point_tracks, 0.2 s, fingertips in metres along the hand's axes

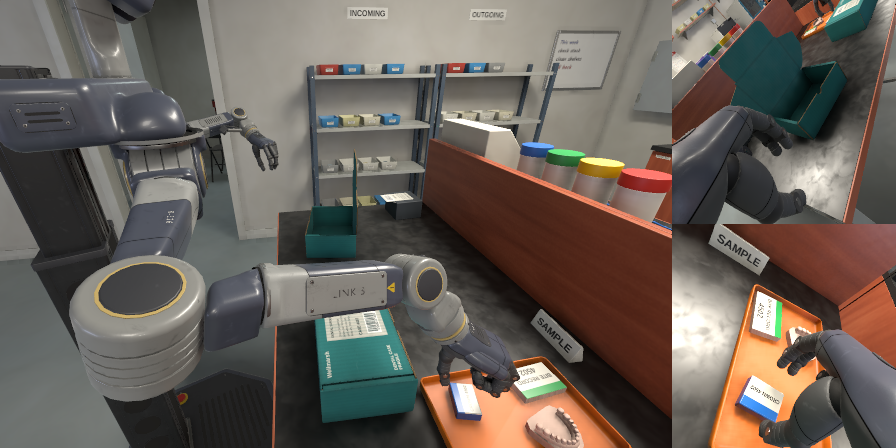R 219 257 496, 1 90 44, 99 3 -10, 60, tips 15 9 124, 24 84 125, 7 84 125, -10 41 66, -21 39 60. L -268 -224 1185, 22 94 28, -76 -2 66, 46, tips 15 -16 124, 24 -77 126, 6 -77 125, -10 -41 66, -21 -39 59. Base. Camera 1337, -2 -90 -44
0: (482.8, 324.8, 0.443)
1: (443.3, 377.6, 0.500)
2: (493.5, 381.5, 0.492)
3 thumb: (0.015, 0.009, 0.124)
4 index: (0.024, 0.084, 0.125)
5 middle: (0.007, 0.084, 0.125)
6 ring: (-0.010, 0.041, 0.066)
7 little: (-0.021, 0.039, 0.060)
10: (257.9, 135.0, 1.152)
11: (261.7, 166.9, 1.207)
12: (271.9, 165.1, 1.164)
13 thumb: (0.015, -0.016, 0.124)
14 index: (0.024, -0.077, 0.126)
15 middle: (0.006, -0.077, 0.125)
16 ring: (-0.010, -0.041, 0.066)
17 little: (-0.021, -0.039, 0.059)
base: (0.000, 0.000, 0.000)

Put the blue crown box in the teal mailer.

0: (479.4, 336.6, 0.454)
1: (441.2, 387.1, 0.511)
2: (490.5, 391.1, 0.503)
13 thumb: (0.015, -0.017, 0.124)
16 ring: (-0.010, -0.041, 0.065)
